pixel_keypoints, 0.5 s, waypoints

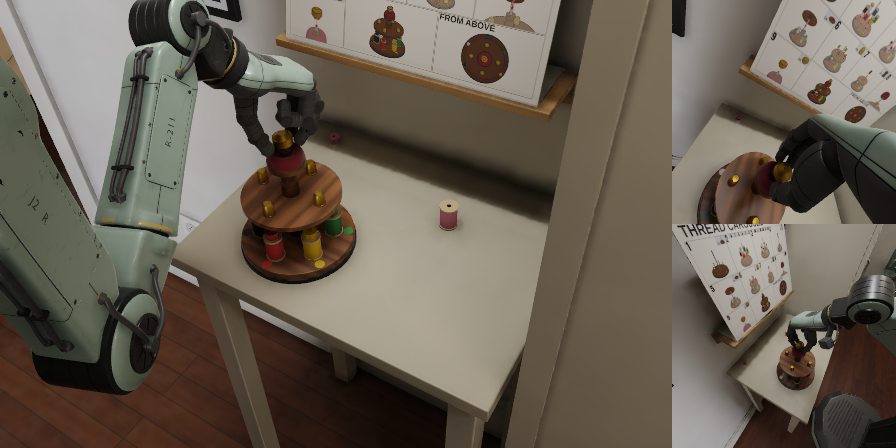R -79 -123 973, 8 71 70, 79 -47 40, 30, tips 19 32 149, 31 81 150, 8 81 150, -14 51 68. Camera 800, -8 -71 -70

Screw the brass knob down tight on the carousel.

R432259499440387491449352508t501498500i500501500m500501500r501498509
